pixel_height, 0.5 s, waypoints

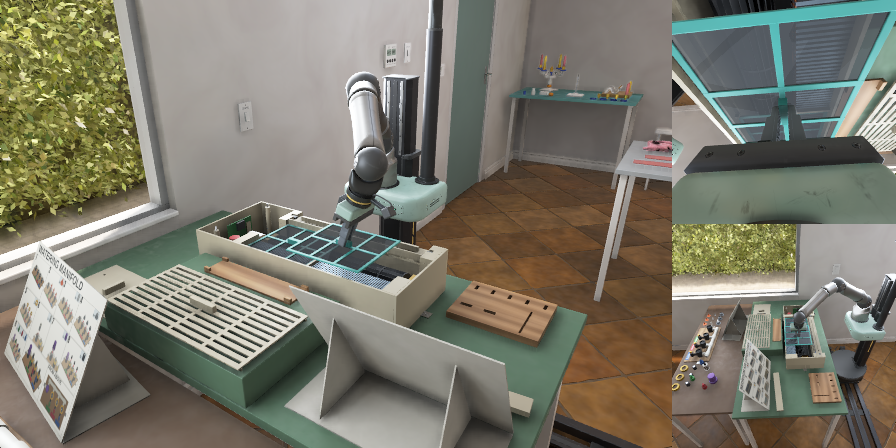R 10 526 1116, -28 94 20, -58 0 -81, 11. Base. Camera 688, -1 40 92, 100 2 0

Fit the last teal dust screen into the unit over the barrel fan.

R364247150500500500489
